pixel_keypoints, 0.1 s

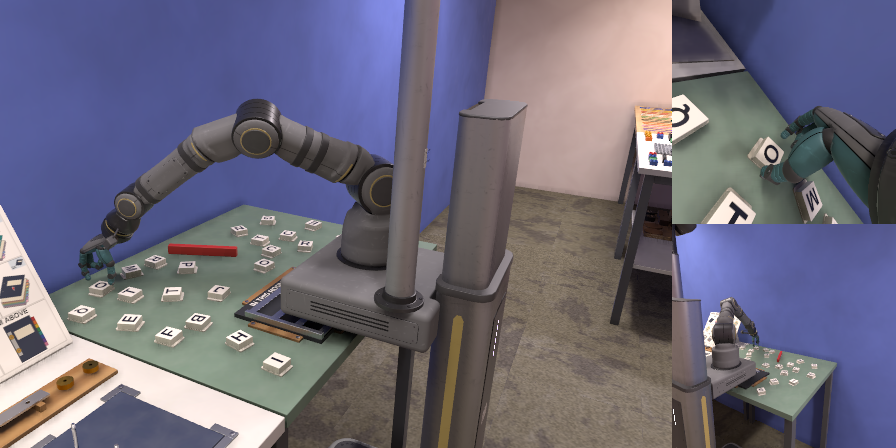R -520 118 1198, -3 93 36, -95 -13 27, 31, tips 13 10 105, 13 69 106, 5 36 63. Base. Camera 587, 3 -93 -35

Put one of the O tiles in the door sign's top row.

R257505501276583500254577502t500500500i500500500m500500500 B500500500
